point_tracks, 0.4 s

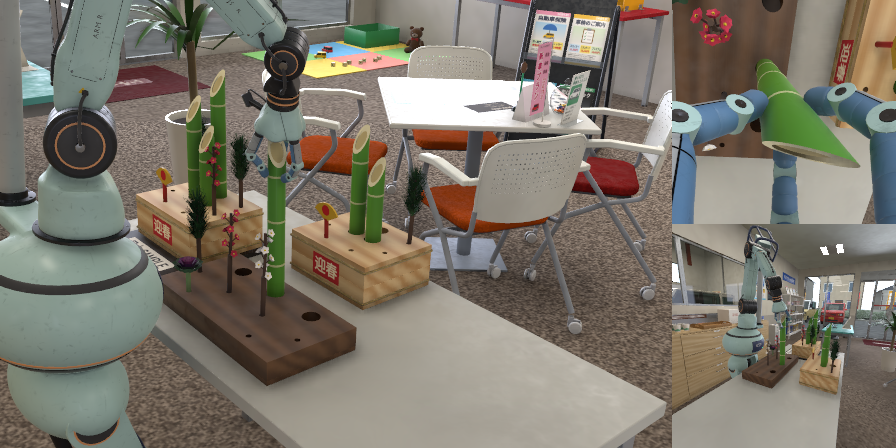R -116 -104 1618, -12 77 63, 95 -10 30, 30, tips 0 -21 145, 21 12 146, -21 13 146. Base. Camera 862, 4 -92 -39
0: (279.9, 116.4, 1.543)
1: (262.4, 170.1, 1.611)
2: (287.3, 168.1, 1.626)
3: (0.000, -0.021, 0.145)
4: (0.021, 0.012, 0.146)
5: (-0.021, 0.013, 0.146)
base: (0.000, 0.000, 0.000)

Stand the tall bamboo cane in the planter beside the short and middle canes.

0: (280.0, 86.9, 1.525)
1: (266.1, 142.2, 1.595)
2: (284.0, 141.0, 1.605)
3: (0.000, 0.000, 0.134)
4: (-0.007, -0.004, 0.129)
5: (0.007, -0.004, 0.128)
